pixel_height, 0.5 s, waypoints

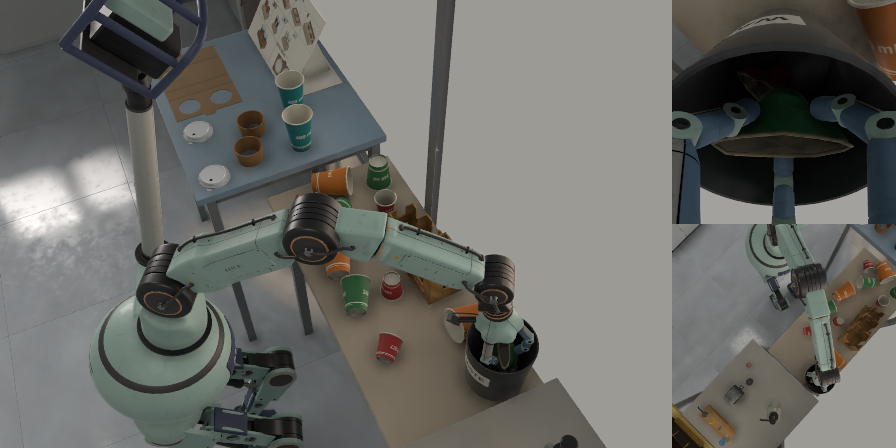R 273 1314 715, 17 99 -3, 61 -9 79, 48, tips 0 -30 146, 29 16 146, -29 16 146. Base. Camera 1437, -5 77 63, 100 6 0

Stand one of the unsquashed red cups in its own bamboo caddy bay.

R500347123500500500509t500494500i504503500m498501501 B500500500
